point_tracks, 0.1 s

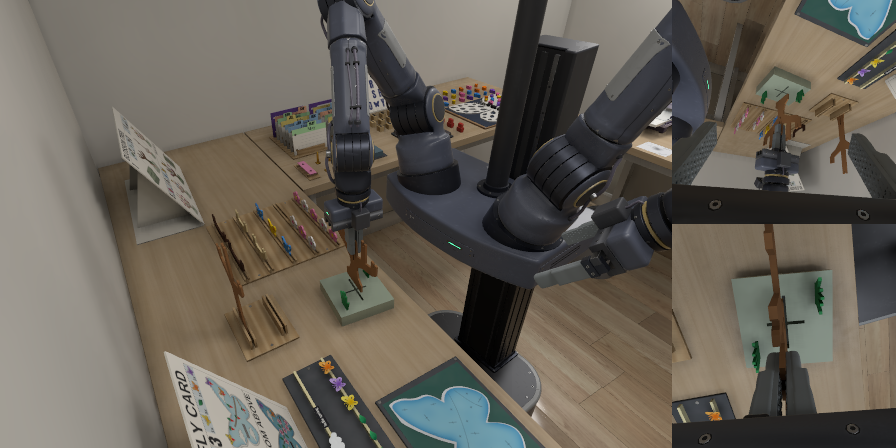R 39 50 928, 4 81 58, 92 -26 30, 3. L 326 48 630, -49 36 79, -64 47 -61, 110. Base. Camera 731, -4 -81 -58
0: (352.2, 199.0, 0.858)
1: (348.1, 247.6, 0.924)
2: (358.0, 244.6, 0.931)
10: (646.6, 227.0, 0.535)
11: (543.5, 280.2, 0.591)
12: (572.4, 234.1, 0.670)
base: (0.000, 0.000, 0.000)

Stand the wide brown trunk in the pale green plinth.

0: (353.2, 203.4, 0.865)
1: (349.9, 251.2, 0.932)
2: (358.2, 248.6, 0.938)
10: (646.3, 227.0, 0.535)
11: (543.3, 280.2, 0.591)
12: (572.2, 234.2, 0.670)
